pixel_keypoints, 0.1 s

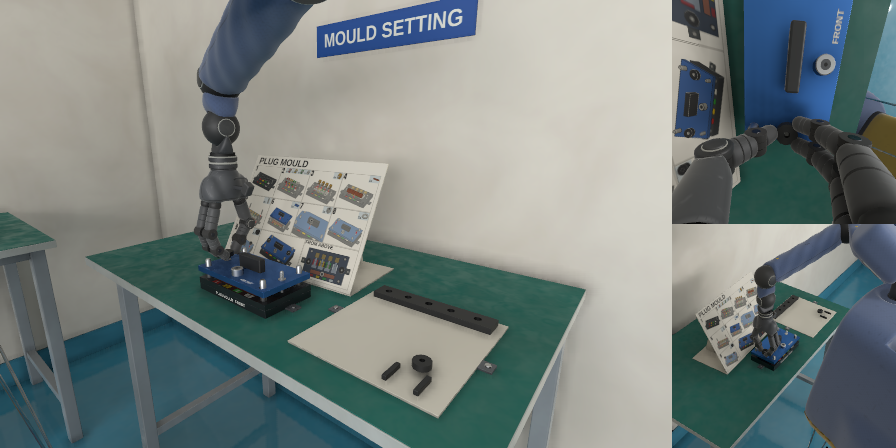R -244 53 874, -1 97 25, -63 18 -76, 17, tips 0 -20 176, 15 20 178, -15 20 178. Base. Camera 1136, -1 -97 -26

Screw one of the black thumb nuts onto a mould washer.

R390456498398534488387535509t500507497i500494498m500494498 B500500500
